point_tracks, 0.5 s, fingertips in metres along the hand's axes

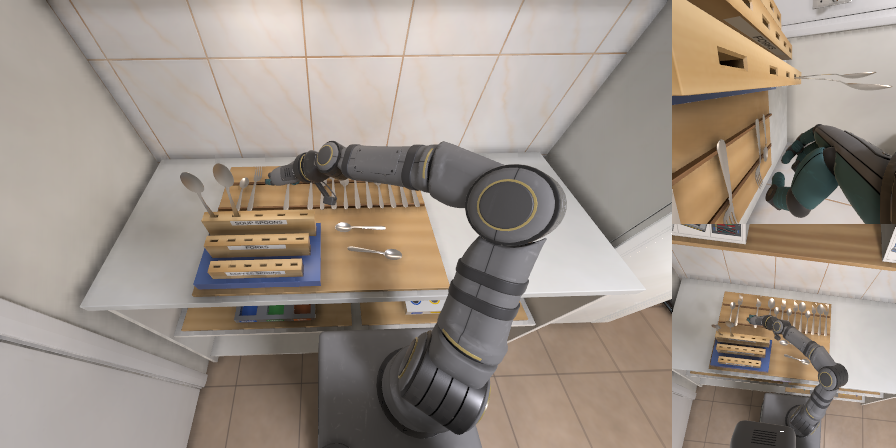R -137 -113 686, -19 -7 98, -98 11 -18, 7, tips 14 26 91, 15 53 92, 6 37 62. Base. Head -2 53. Camera 594, 0 -60 -80
0: (282.0, 174.7, 0.569)
1: (287.7, 179.2, 0.689)
2: (277.2, 180.0, 0.684)
3 thumb: (0.014, 0.026, 0.091)
4 index: (0.015, 0.053, 0.092)
5 middle: (0.006, 0.037, 0.062)
base: (0.000, 0.000, 0.000)
head: (-0.034, 0.927)

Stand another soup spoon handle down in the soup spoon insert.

0: (298.8, 144.9, 0.647)
1: (306.9, 170.5, 0.761)
2: (297.6, 170.8, 0.759)
